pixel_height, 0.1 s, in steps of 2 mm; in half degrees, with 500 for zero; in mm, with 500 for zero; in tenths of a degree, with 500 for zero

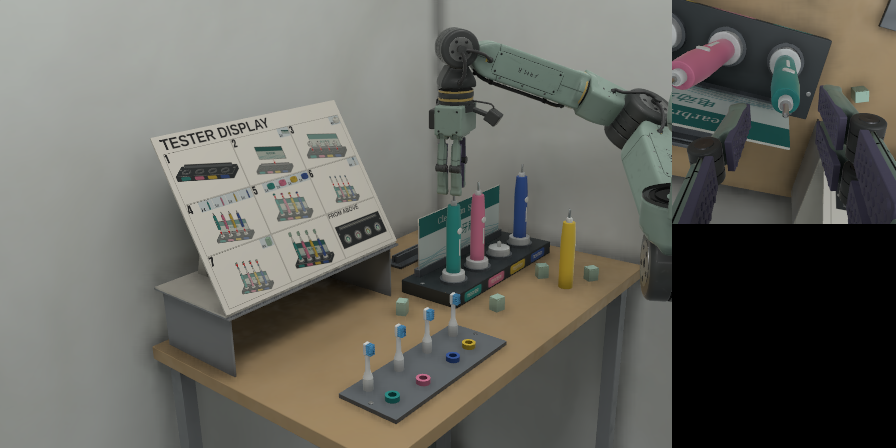R 208 363 1320, 0 100 0, -48 0 -88, 45. Base. Camera 1442, -1 31 95, 100 4 0

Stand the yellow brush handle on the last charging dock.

R457168551500516500500
